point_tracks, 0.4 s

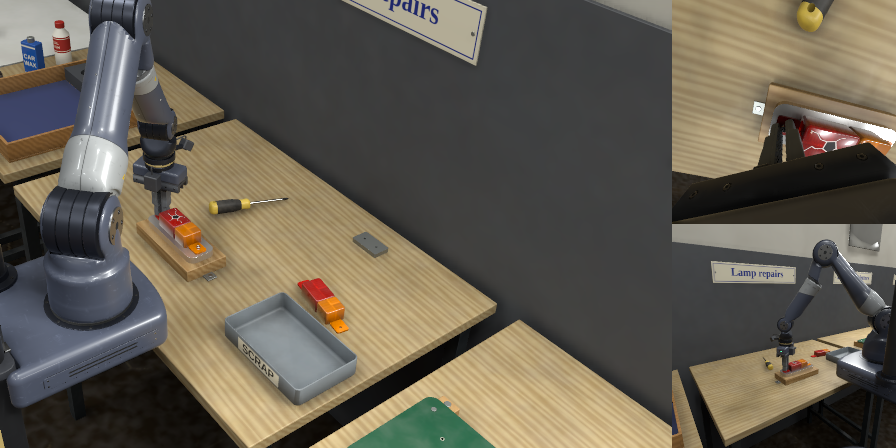R -395 -32 1860, -8 81 58, 94 25 -22, 8. Base. Camera 1136, 8 -82 -57
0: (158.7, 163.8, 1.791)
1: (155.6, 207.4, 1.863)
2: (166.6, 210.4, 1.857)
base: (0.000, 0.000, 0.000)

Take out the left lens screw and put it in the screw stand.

0: (158.3, 161.1, 1.787)
1: (156.8, 205.3, 1.858)
2: (164.9, 207.5, 1.854)
